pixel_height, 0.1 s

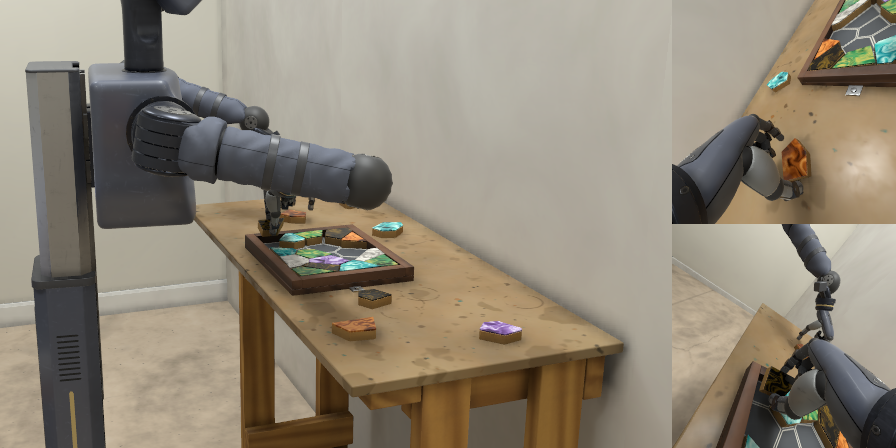R -132 556 1944, -10 95 29, -23 -30 92, 22, tips 15 20 124, 15 69 125, 7 45 64, -10 41 58, -22 41 52. L -94 581 2196, 0 100 0, -97 0 24, 47, tips 15 -4 124, 15 -89 125, 6 -44 74, -10 -40 66, -21 -39 60. Base. Camera 623, 0 28 96, 100 -1 0

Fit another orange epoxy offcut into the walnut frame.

R271224060500499500485t500508499i501492498m500500500r500500500l500500500 L293206034500500500497t500496500i500504500m500500499r500500500l500500500 B500500500
